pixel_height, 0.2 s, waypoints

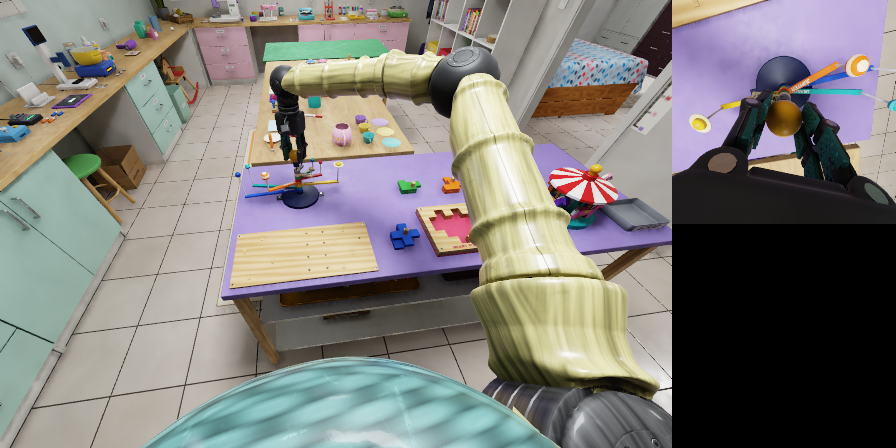R -144 491 794, 0 100 0, -93 0 36, 40. Base. Camera 678, 0 73 68, 100 0 0

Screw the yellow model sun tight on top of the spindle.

R294154186500500500494 B500500500
